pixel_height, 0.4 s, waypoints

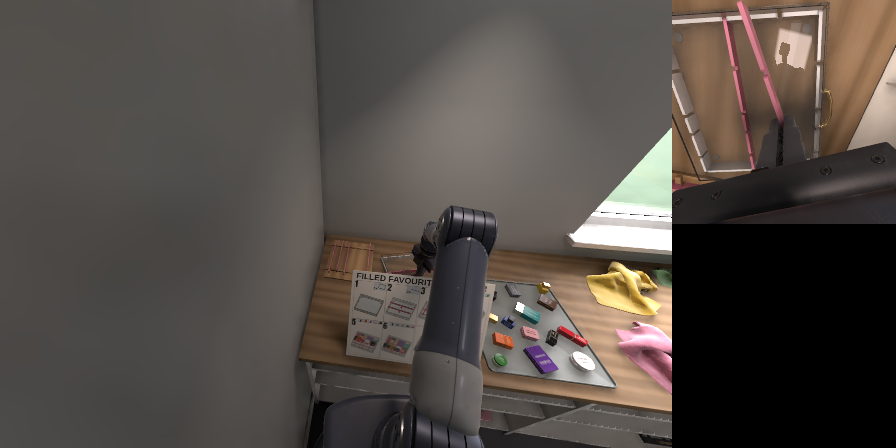R 346 746 579, 0 100 0, 36 0 -93, 3. Base. Camera 825, 0 64 77, 100 0 0

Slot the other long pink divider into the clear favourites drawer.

R419272076500501500497 B500500500
